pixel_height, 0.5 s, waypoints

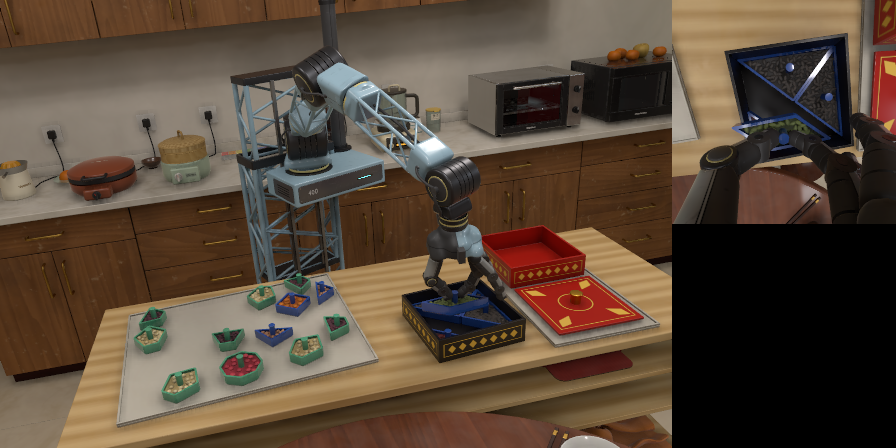R 211 651 1101, 4 99 16, 100 -5 7, 8, tips 0 -18 175, 30 94 176, 0 14 178, -30 94 177. Base. Camera 782, -3 39 92, 100 9 0

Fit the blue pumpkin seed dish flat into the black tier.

R486296121500500499492t500509497i500500500m500488495r500500500
